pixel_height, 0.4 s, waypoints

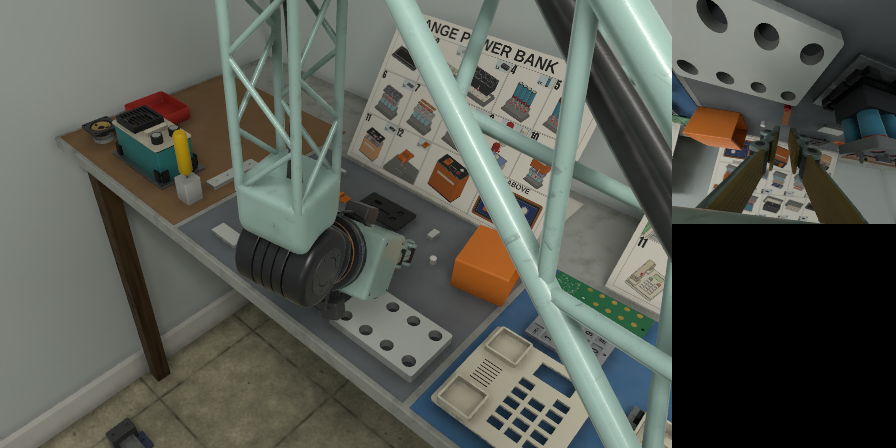R 100 596 668, 41 59 70, -86 0 51, 18. Camera 643, 1 64 77, 100 -1 0

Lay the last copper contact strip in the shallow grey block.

R393260018
